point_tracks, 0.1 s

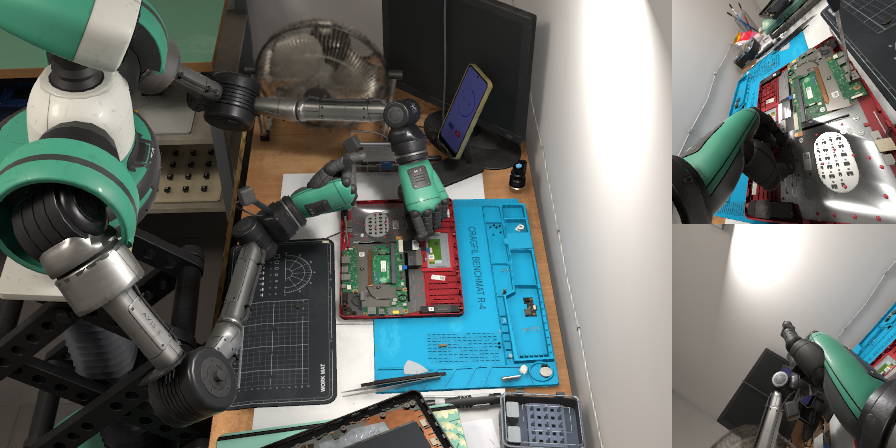R 21 -132 1638, 35 -85 39, 88 15 -45, 0, tips 54 100 77, 23 46 56, 5 45 53, -12 42 47, -29 41 43. L 145 18 1787, 7 74 67, -29 -63 72, 1, tips 18 -35 107, 18 -59 108, 6 -43 74, -10 -40 66, -22 -39 60. Base. Camera 1246, -6 -73 -68
0: (322.1, 204.7, 1.591)
1: (342.2, 143.4, 1.642)
2: (352.8, 144.8, 1.633)
3: (0.054, 0.100, 0.077)
4: (0.023, 0.046, 0.056)
5: (0.005, 0.045, 0.053)
6: (-0.012, 0.042, 0.047)
7: (-0.029, 0.041, 0.043)
10: (414.0, 182.4, 1.707)
11: (412.8, 229.4, 1.795)
12: (416.7, 236.6, 1.780)
13: (0.018, -0.035, 0.107)
14: (0.018, -0.059, 0.108)
15: (0.006, -0.043, 0.074)
16: (-0.010, -0.040, 0.066)
17: (-0.022, -0.039, 0.060)
base: (0.000, 0.000, 0.000)

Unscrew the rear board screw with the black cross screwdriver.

0: (311.1, 199.4, 1.605)
1: (355.6, 146.4, 1.638)
2: (363.5, 150.4, 1.625)
3: (0.055, 0.100, 0.077)
4: (0.023, 0.047, 0.055)
5: (0.005, 0.047, 0.052)
6: (-0.013, 0.044, 0.046)
7: (-0.029, 0.042, 0.042)
10: (414.0, 185.1, 1.711)
11: (412.4, 231.3, 1.800)
12: (416.3, 238.7, 1.785)
13: (0.018, -0.035, 0.106)
14: (0.018, -0.060, 0.109)
17: (-0.021, -0.039, 0.060)
